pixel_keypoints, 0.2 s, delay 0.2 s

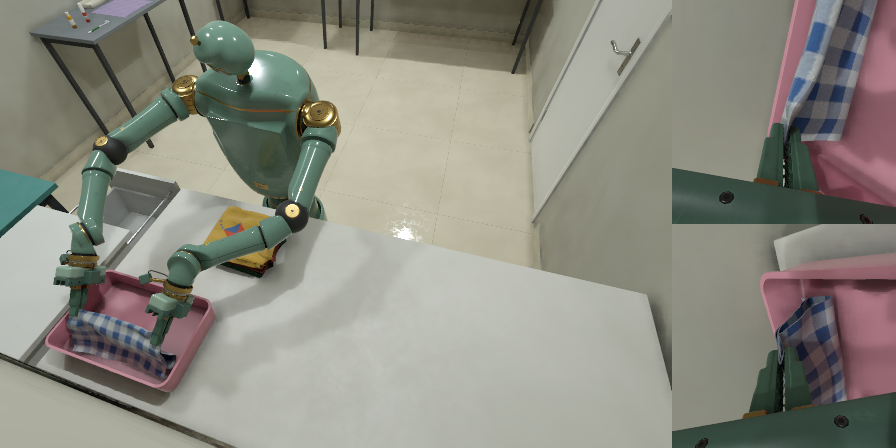R -698 235 929, -9 99 -6, 20 8 98, 4. L -450 291 870, -36 93 0, 21 8 97, 4. Base. Camera 964, -3 -62 -78

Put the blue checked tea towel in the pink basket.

R253558514250622538256619528 L343599516334659531330662541 B500500500
